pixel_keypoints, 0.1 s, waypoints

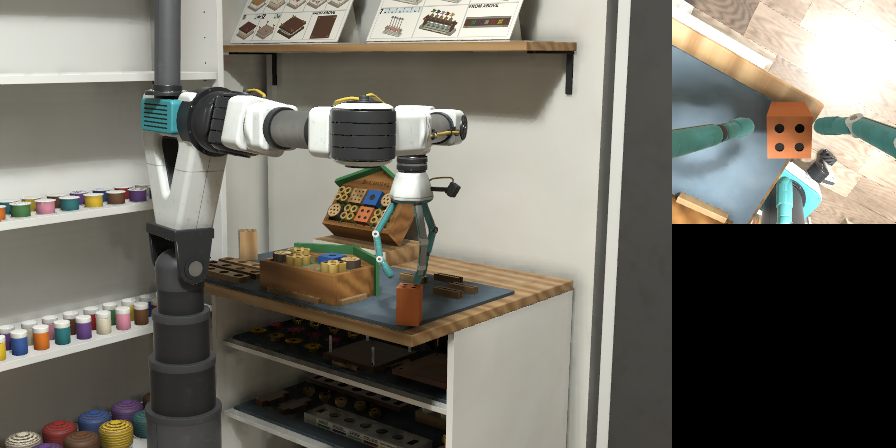R 146 98 1858, 0 98 18, -69 13 -71, 62, tips 0 -37 199, 33 19 199, -32 19 199. Base. Camera 1370, 0 -98 -18

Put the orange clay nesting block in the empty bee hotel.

R573492498586576500558588498t500500500i500500500m499500500 B500500500
